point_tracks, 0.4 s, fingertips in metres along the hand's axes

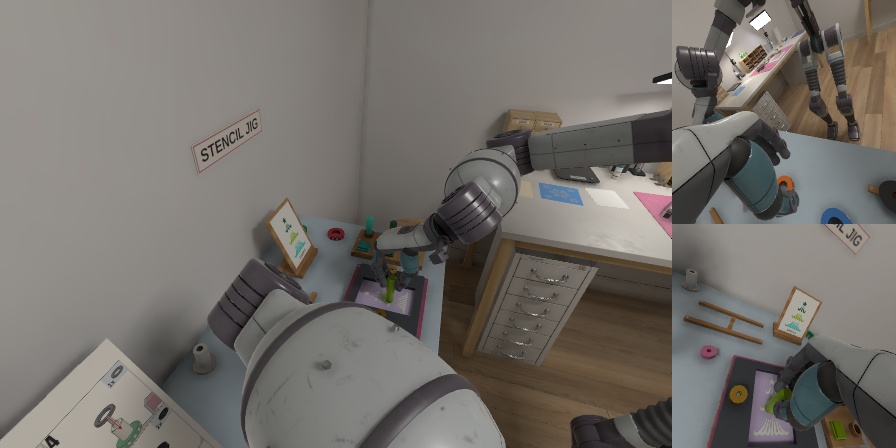R 128 127 761, 0 82 58, -76 -37 53, 9, tips 22 42 153, 34 73 155, 9 71 154. L 27 250 524, -1 82 57, -86 29 -43, 51, tips 21 -23 153, 34 -93 155, 9 -94 154. Base. Camera 625, 1 -82 -57
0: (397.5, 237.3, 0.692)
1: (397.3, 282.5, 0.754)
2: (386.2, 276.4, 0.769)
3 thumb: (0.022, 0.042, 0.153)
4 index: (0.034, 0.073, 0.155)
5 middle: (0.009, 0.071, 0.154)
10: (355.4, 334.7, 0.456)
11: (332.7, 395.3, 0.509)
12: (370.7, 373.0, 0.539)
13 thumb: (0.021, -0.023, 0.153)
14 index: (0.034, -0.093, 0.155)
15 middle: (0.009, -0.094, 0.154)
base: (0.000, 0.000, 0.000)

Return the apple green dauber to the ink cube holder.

0: (397.2, 241.4, 0.698)
1: (395.3, 284.9, 0.762)
2: (387.8, 280.8, 0.772)
3 thumb: (0.024, 0.056, 0.148)
4 index: (0.031, 0.061, 0.150)
5 middle: (0.009, 0.068, 0.153)
10: (355.5, 334.8, 0.455)
11: (332.8, 395.4, 0.508)
12: (370.8, 373.1, 0.538)
15 middle: (0.010, -0.094, 0.154)
